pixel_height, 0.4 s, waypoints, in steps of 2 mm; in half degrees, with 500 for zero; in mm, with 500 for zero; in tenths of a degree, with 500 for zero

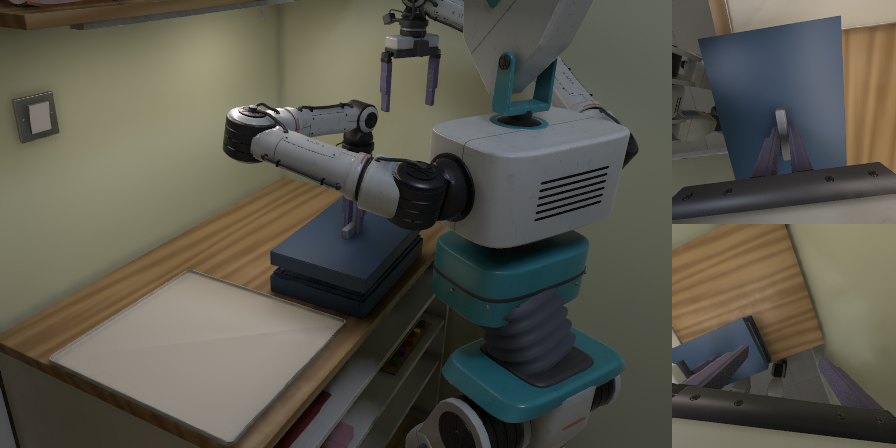R 189 377 1525, 0 100 0, 86 0 52, 128. L 53 600 1269, -2 100 3, -89 -3 46, 16. Base. Camera 1523, 1 42 91, 100 -2 0

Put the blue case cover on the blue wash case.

R407102573 L352231454500500500492 B500500500
